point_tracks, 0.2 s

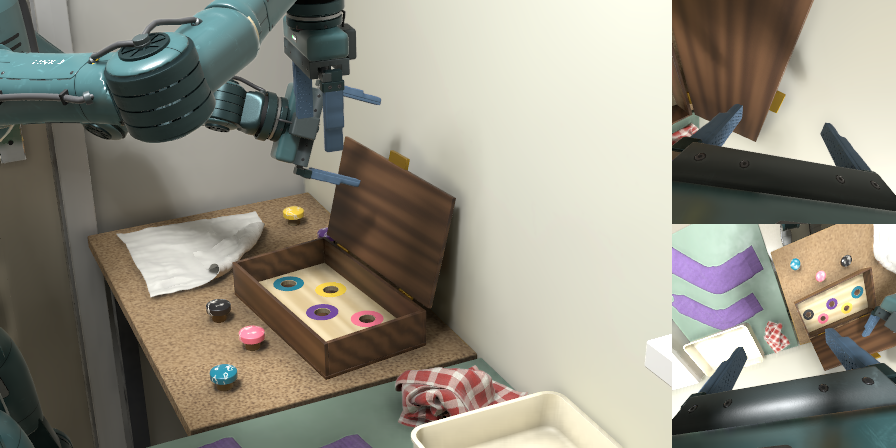R -21 -119 1323, 3 90 43, -30 -40 87, 110. L 36 -120 1617, 94 22 28, 25 -97 -8, 110. Base. Camera 841, -3 -90 -43
0: (313.5, 23.0, 1.272)
1: (333.9, 140.9, 1.267)
2: (302.4, 105.6, 1.380)
10: (281.2, 119.4, 1.583)
11: (371.3, 95.7, 1.612)
12: (348.8, 183.2, 1.622)
base: (0.000, 0.000, 0.000)

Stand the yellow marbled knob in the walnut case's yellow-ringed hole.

0: (313.4, 23.0, 1.272)
1: (333.8, 141.0, 1.267)
2: (302.3, 105.7, 1.380)
10: (269.2, 125.9, 1.610)
11: (344.9, 112.5, 1.687)
12: (328.5, 194.1, 1.655)
